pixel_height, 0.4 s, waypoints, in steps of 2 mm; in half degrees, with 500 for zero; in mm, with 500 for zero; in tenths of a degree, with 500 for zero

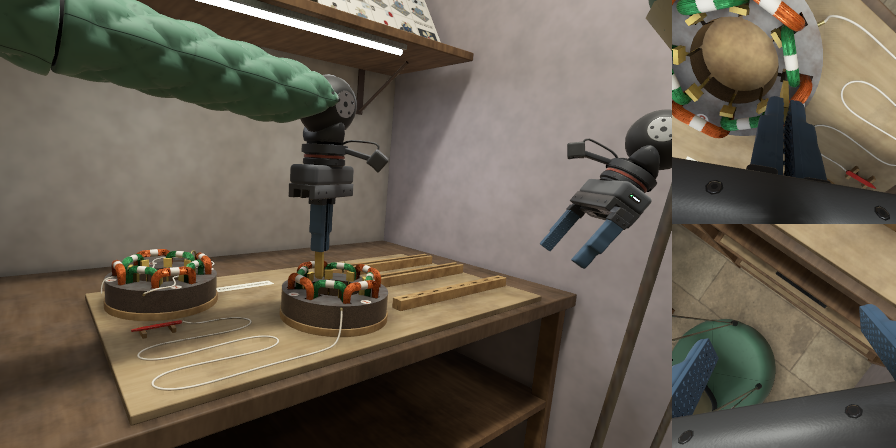R 367 120 636, -54 84 5, 10 0 99, 110. L -18 131 635, 0 100 0, -52 0 -85, 4. Base. Camera 1115, 1 15 99, 100 -6 0

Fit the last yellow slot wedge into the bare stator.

R564249497 L318255482500500500496 B500500500
